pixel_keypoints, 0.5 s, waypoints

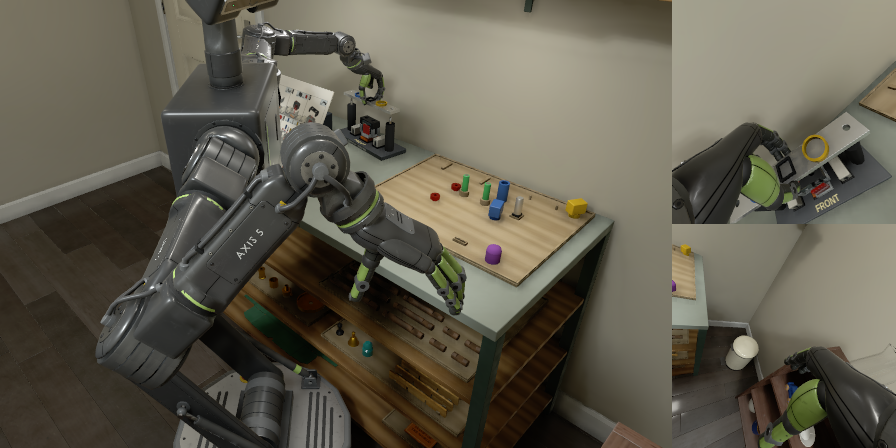R 85 87 670, 1 84 55, 100 0 -2, 96, tips 15 -12 123, 21 106 124, 4 106 125, -13 107 122, -28 104 102. L 118 -419 1791, 2 84 54, -82 32 -47, 35, tips 16 -20 124, 23 -70 125, 6 -70 125, -10 -43 56, -22 -42 50. Base. Camera 801, -1 -84 -55

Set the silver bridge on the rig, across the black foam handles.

R572481499t500500500 L534261501529316503538312500t500482496i499510498m499508498r500501500l500500501
